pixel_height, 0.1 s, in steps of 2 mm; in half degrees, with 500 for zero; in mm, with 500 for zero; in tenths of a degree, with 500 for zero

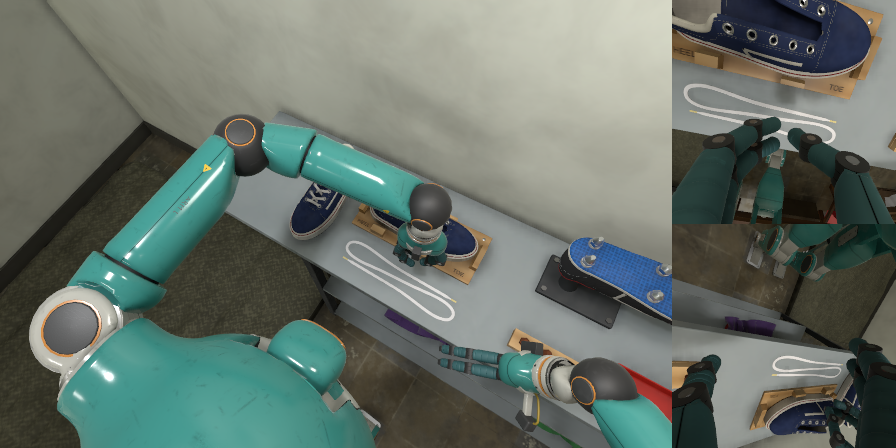R 182 789 81, -42 88 23, -89 -45 10, 126, tips 0 -75 146, 12 74 147, -12 74 147. L 88 797 287, 2 100 0, 92 -2 -39, 6, tips 0 12 145, 12 -11 147, -12 -11 147. Base. Camera 1693, -9 90 42, 99 10 0

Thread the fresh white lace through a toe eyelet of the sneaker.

R480361452500500500500t500500500i500500500m500500500 L418261447500518500501t500500500i500500500m500500500 B500500500
